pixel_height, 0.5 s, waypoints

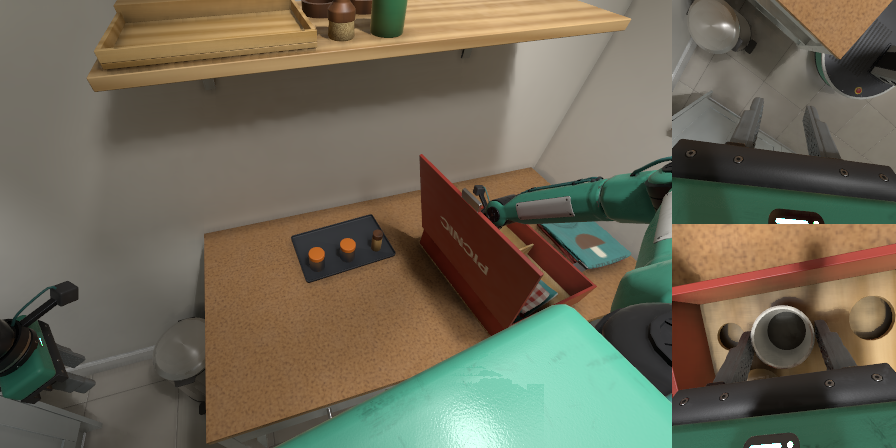R 397 759 629, -16 92 37, 92 0 39, 65. L -422 548 161, 9 99 8, 70 -1 -72, 44. Base. Head -24 48. Camera 822, 0 75 67, 100 0 0

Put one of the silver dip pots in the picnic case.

R465215142500500500500 L077372274501500501500 B500500500 E500501
